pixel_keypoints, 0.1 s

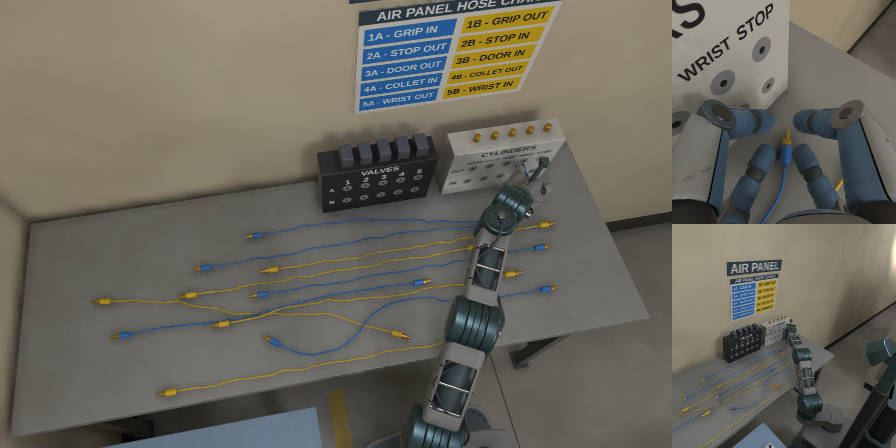R 501 -91 1339, 46 -19 87, 23 97 9, 32, tips 0 -26 157, 25 0 157, 0 25 158, -25 0 157. Base. Camera 1226, 1 -45 -89

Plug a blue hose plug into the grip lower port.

R681457503687433502690462502t500499500i500500500m500500500r500500500 B500500500
